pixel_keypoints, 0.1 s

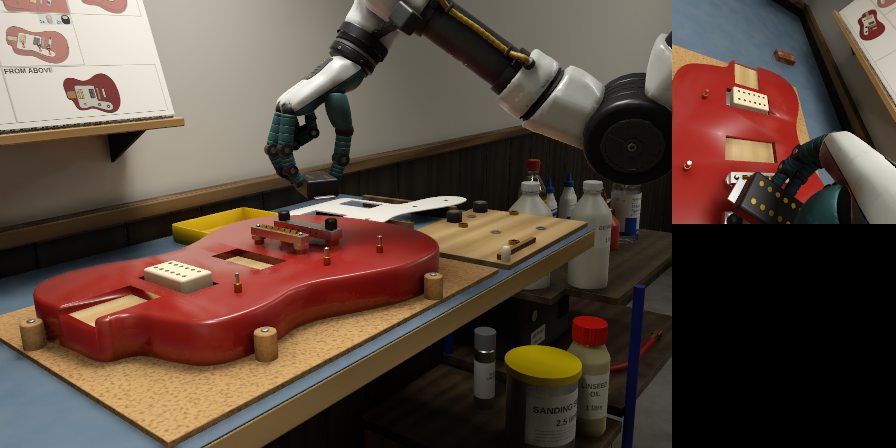R -25 -62 763, 4 97 23, -96 11 -26, 33, tips 16 23 125, 24 70 126, 6 70 125, -10 43 56, -22 42 51. Base. Camera 258, -4 -97 -24

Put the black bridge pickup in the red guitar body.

R450274474470428477440432474t502523494i498488497m500490497r500499500l501499501 B500500500
